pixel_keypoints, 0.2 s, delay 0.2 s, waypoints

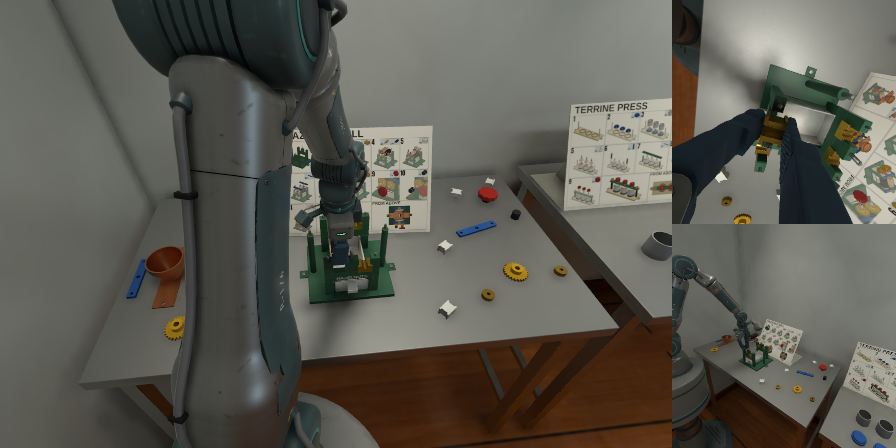R 5 53 772, 1 64 77, -10 -76 64, 25. Base. Camera 713, -2 -74 -67

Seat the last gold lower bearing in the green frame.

R501485505501544515500533495 B500500500
